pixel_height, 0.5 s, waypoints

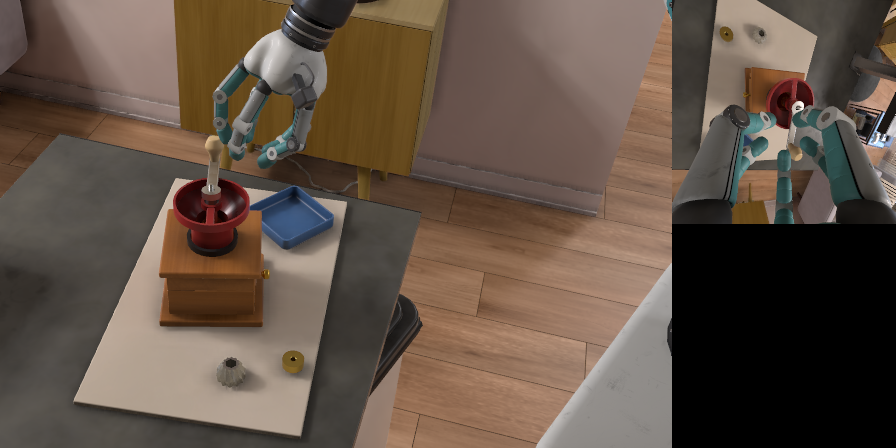R -62 627 887, -39 90 -18, -68 -15 72, 42, tips 0 -29 147, 28 -9 147, 17 23 147, -17 24 146, -27 -9 146. Camera 868, 5 65 76, 100 -7 0

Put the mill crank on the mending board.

R232111243490514505500t500500500i501499499m500500500r500500500l499500500
